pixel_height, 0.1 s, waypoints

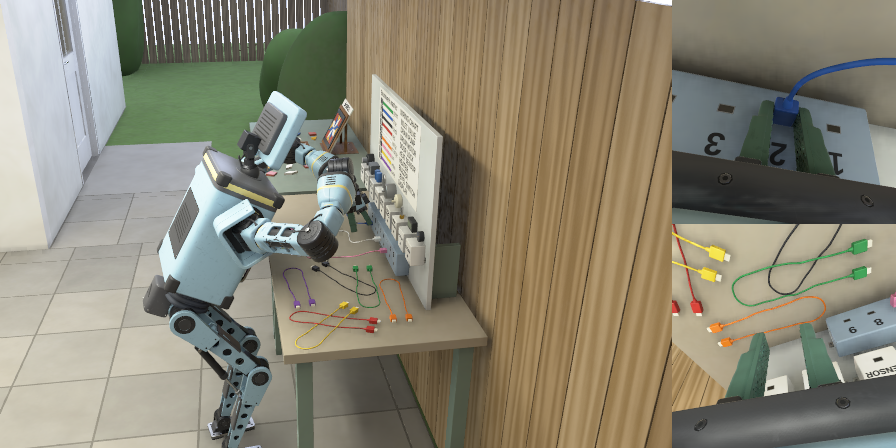R 60 908 2022, 21 98 1, -2 -1 100, 30. L 137 1099 2502, 48 87 8, -15 -1 99, 20. Base. Camera 1160, 0 41 91, 100 0 0

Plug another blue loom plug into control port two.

R352225251500500499500 L368220061500500500510 B500500500
